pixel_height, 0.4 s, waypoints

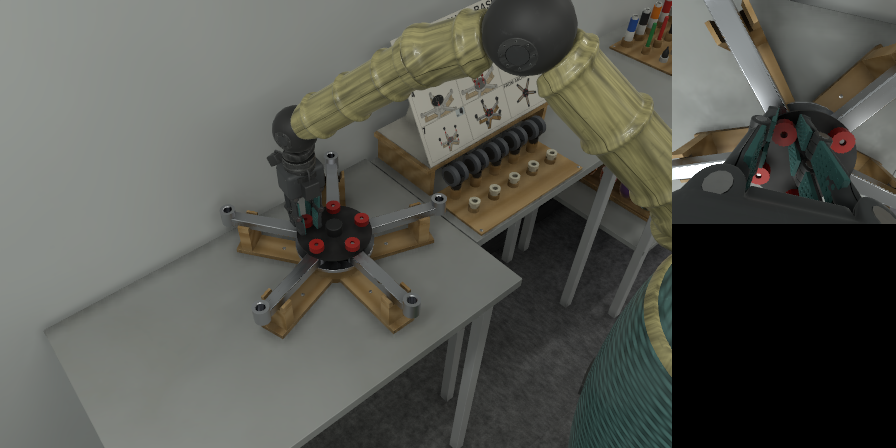R -105 920 933, 0 100 0, 86 0 51, 25. Camera 1033, -3 71 70, 100 4 0

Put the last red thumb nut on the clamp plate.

R305219108500589500491
